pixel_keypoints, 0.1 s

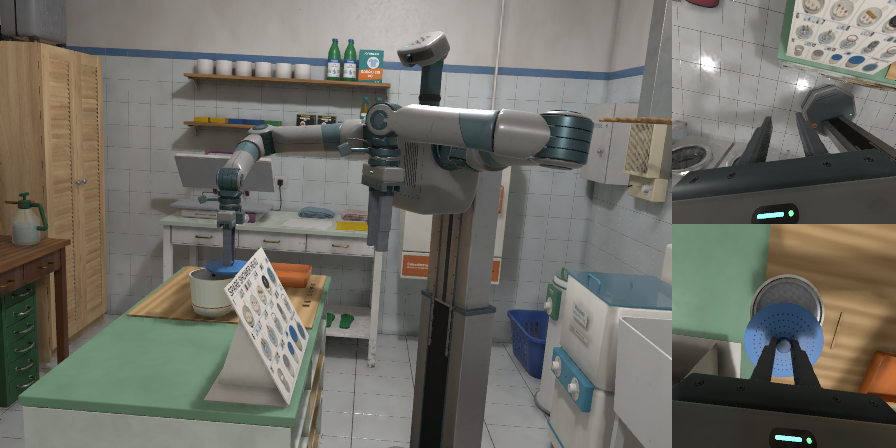R -338 117 1802, -5 98 18, 6 -18 98, 26. L 88 40 1222, -6 98 18, -28 -19 94, 44. Base. Camera 640, 5 -98 -18

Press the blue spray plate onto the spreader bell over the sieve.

R382500502381557509383555494 L544444500 B500500500
